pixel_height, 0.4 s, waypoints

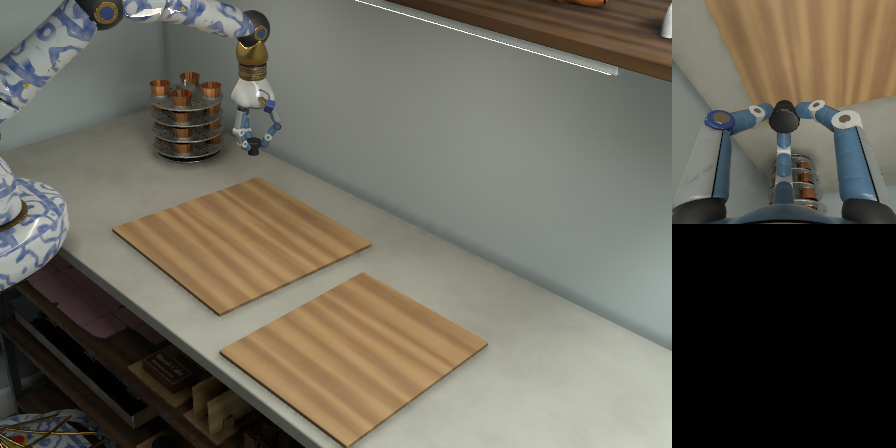R -154 747 1633, 0 100 0, -100 0 4, 30, tips 0 -22 146, 20 11 146, -20 11 146. Base. Camera 917, 2 50 86, 100 -4 0

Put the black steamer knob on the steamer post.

R252140170500500500485t500509496i487493494m513493494 B502587500
